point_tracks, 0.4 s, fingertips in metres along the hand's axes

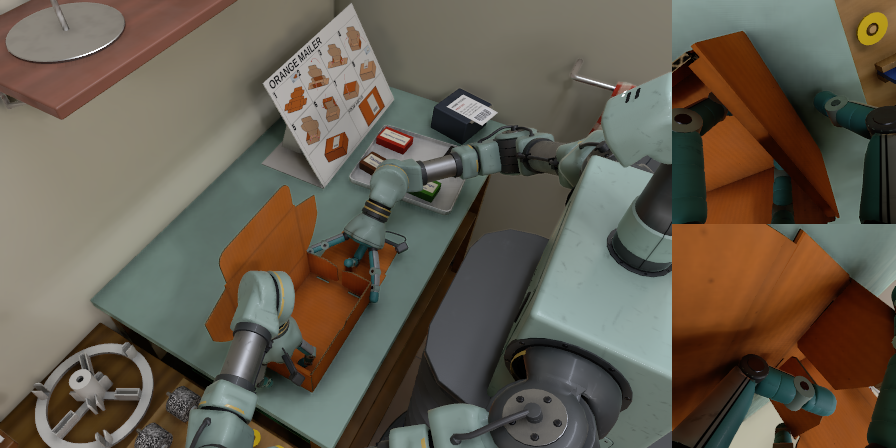R 18 121 1113, -42 90 9, -30 -4 -95, 142, tips 0 32 99, 84 48 139, -99 55 127. L -106 263 962, 1 64 77, -51 66 -55, 63, tips 0 38 147, 33 -22 147, -34 -22 147. Base. Camera 933, -1 -64 -76
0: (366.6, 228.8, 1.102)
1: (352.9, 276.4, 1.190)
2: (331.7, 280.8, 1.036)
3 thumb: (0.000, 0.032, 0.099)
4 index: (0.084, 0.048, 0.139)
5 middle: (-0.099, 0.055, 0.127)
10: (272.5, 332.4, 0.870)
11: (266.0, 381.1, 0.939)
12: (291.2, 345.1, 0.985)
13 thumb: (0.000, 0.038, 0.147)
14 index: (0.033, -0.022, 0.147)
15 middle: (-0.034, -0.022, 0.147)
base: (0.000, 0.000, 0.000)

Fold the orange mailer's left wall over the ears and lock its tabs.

0: (367.3, 230.6, 1.110)
1: (353.8, 278.2, 1.196)
2: (332.6, 281.9, 1.042)
3 thumb: (0.000, 0.029, 0.104)
5 middle: (-0.102, 0.059, 0.122)
10: (269.5, 335.4, 0.866)
11: (265.6, 381.0, 0.939)
12: (286.4, 351.2, 0.976)
14 index: (0.032, -0.012, 0.146)
15 middle: (-0.033, -0.013, 0.146)
